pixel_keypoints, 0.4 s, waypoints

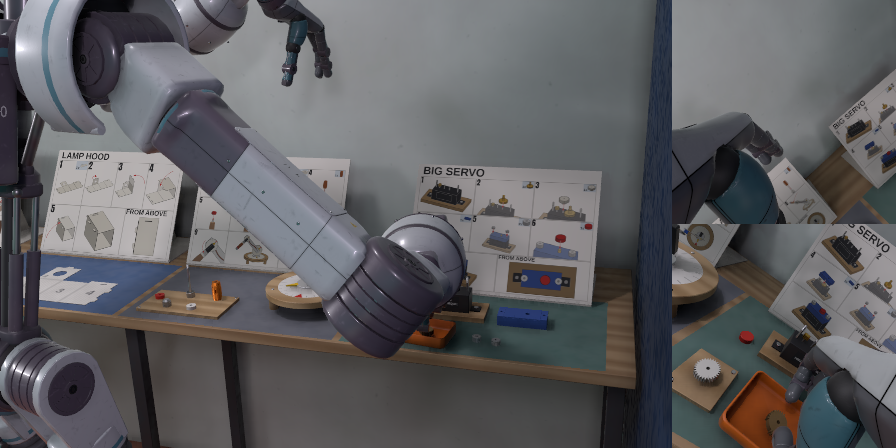R 188 201 1540, 4 95 31, 32 -30 90, 18, tips 24 30 133, 26 83 135, 9 54 92. L -63 -320 1624, 5 95 31, -52 29 -80, 119, tips 21 14 152, 30 -130 154, 6 -130 154. Base. Camera 704, -5 -95 -31

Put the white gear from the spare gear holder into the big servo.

R562542508561628510565620506t500504500i500500500m500500501 L466188500 B500500500
